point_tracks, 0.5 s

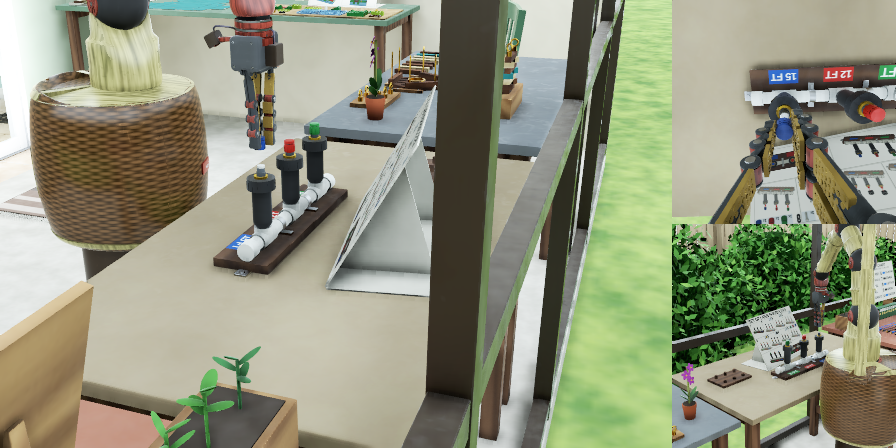R -137 -157 1427, 1 92 38, 35 -36 86, 18. Base. Camera 633, -1 -92 -38
0: (254.6, 67.0, 1.381)
1: (253.0, 137.4, 1.411)
2: (262.4, 131.7, 1.444)
base: (0.000, 0.000, 0.000)

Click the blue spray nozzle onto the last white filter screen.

0: (255.7, 80.2, 1.391)
1: (255.1, 149.3, 1.424)
2: (262.4, 144.5, 1.450)
